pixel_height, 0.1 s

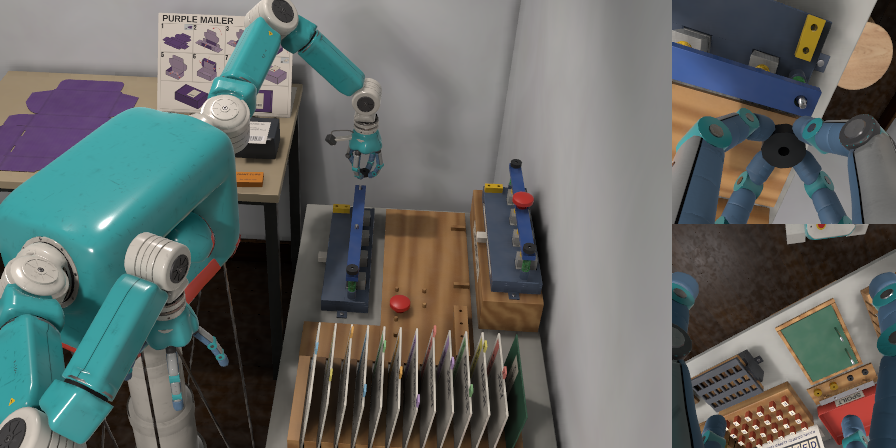R -237 986 891, 0 100 0, 98 0 20, 126, tips 0 -73 123, 72 0 123, 0 72 123, -72 0 123. L 82 1226 1760, 0 100 0, -85 0 52, 21, tips 0 17 122, 17 0 123, 0 -17 122, -17 0 123. Base. Camera 1388, 1 62 78, 100 -1 0

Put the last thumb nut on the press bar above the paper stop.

R174366401 L361168159500491500485t500484491i477500487m500522487r523500487 B500500500
